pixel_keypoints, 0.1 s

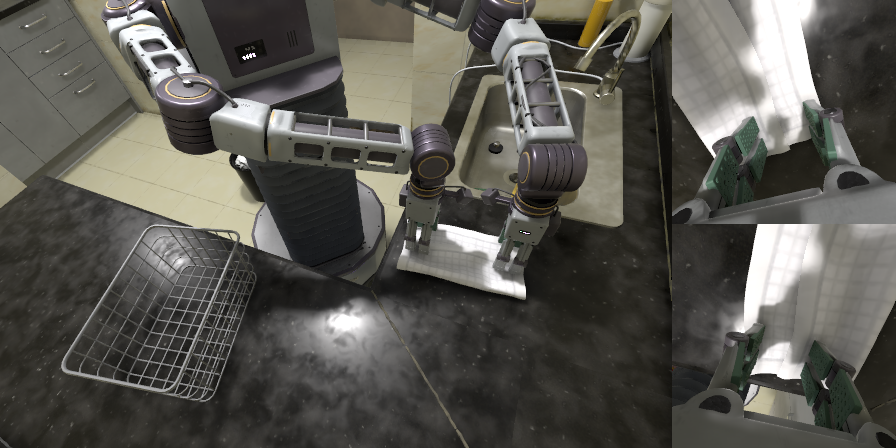R 191 22 757, 13 62 77, -41 74 -52, 57. L 358 58 700, 13 62 77, 42 -74 53, 57. Camera 1408, -14 -60 -78

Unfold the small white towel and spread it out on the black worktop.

R587446506587484503580519510 L690470504674509500670547508
